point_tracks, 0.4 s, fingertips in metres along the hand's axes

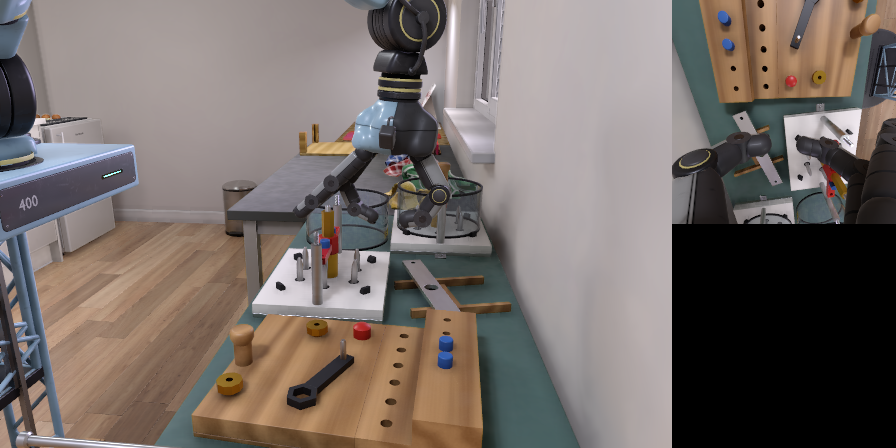R 76 -2 775, -5 95 31, -96 -13 25, 29, tips 0 -27 158, 30 123 158, 0 25 160, -30 123 159. Camera 406, -1 -96 -29
0: (394.3, 139.3, 0.738)
1: (403.8, 223.7, 0.769)
2: (370.7, 219.2, 0.781)
3 thumb: (0.000, -0.027, 0.158)
4 index: (0.030, 0.123, 0.158)
5 middle: (0.000, 0.025, 0.160)
6 ring: (-0.030, 0.123, 0.159)

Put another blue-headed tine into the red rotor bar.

0: (433.2, 183.8, 0.656)
1: (442.1, 277.3, 0.684)
2: (405.7, 268.8, 0.705)
3 thumb: (0.000, -0.028, 0.158)
4 index: (0.030, 0.125, 0.157)
6 ring: (-0.030, 0.126, 0.155)
